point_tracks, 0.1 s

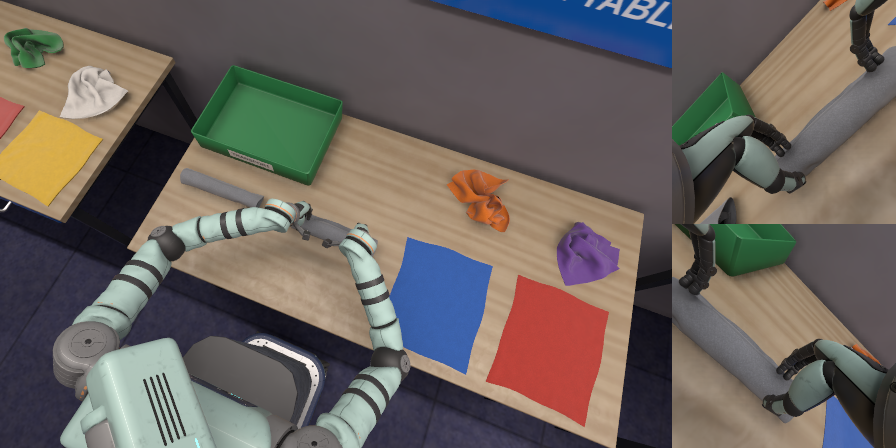R 56 55 1103, -13 46 88, 38 -79 47, 32, tips 13 17 105, 18 61 106, 3 62 105. L -98 -3 1124, 0 51 86, -38 79 -47, 33, tips 13 -16 105, 18 -61 105, 3 -61 105. Base. Camera 1122, 0 -34 -94
0: (361.5, 223.0, 0.998)
1: (350.7, 248.9, 1.091)
2: (357.0, 234.5, 1.116)
3: (0.013, 0.017, 0.105)
4: (0.018, 0.061, 0.106)
5: (0.003, 0.062, 0.105)
10: (299.4, 199.5, 1.021)
11: (299.0, 229.0, 1.111)
12: (306.4, 215.0, 1.136)
13: (0.013, -0.016, 0.105)
14: (0.018, -0.061, 0.105)
15: (0.003, -0.061, 0.105)
base: (0.000, 0.000, 0.000)

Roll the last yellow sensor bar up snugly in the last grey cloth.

0: (361.4, 223.4, 0.997)
1: (351.0, 248.3, 1.092)
2: (356.5, 235.7, 1.114)
3: (0.013, 0.021, 0.104)
4: (0.018, 0.057, 0.105)
5: (0.003, 0.060, 0.105)
10: (299.4, 199.4, 1.020)
11: (299.4, 228.2, 1.112)
12: (306.0, 215.6, 1.135)
13: (0.013, -0.019, 0.105)
14: (0.018, -0.060, 0.105)
15: (0.003, -0.059, 0.105)
